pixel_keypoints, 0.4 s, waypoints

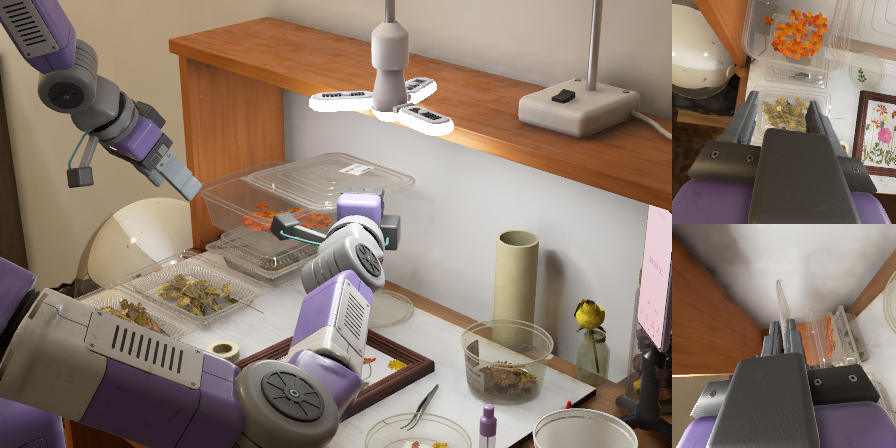R 46 -29 1421, 17 -39 91, 2 92 39, 8. L -219 -58 1507, 47 54 70, 68 28 -68, 62. Camera 735, -2 -91 -41

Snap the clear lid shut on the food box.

R483497557493435555493456553 L285354500
